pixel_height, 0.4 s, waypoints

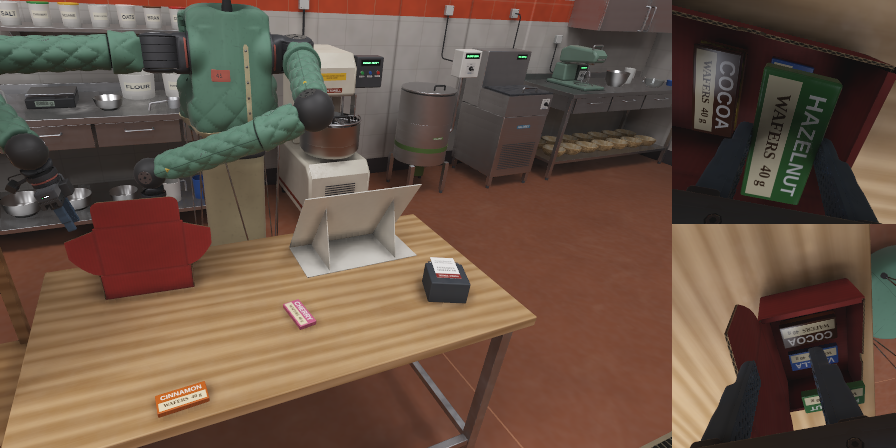R -675 598 1023, 25 96 8, -33 1 94, 40. L -496 710 1140, 4 100 -8, 94 -1 33, 49. Base. Camera 841, 3 48 88, 100 -6 0

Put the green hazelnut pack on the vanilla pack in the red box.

R072221244 L158239130499499500495 B500500500
